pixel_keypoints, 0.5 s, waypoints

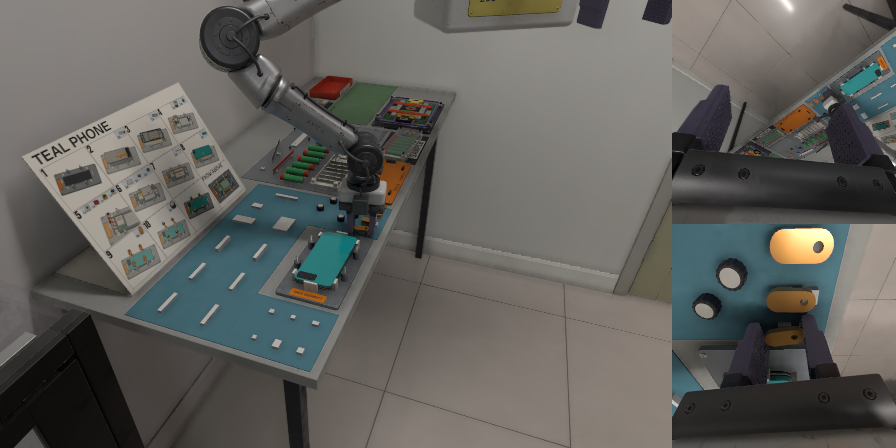R 58 2 1047, 1 83 56, 98 10 -15, 35. L 384 -278 626, 0 83 56, -97 13 -20, 94. Base. Camera 1413, 0 -83 -56

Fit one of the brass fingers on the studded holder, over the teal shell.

R523405469511479467533480475
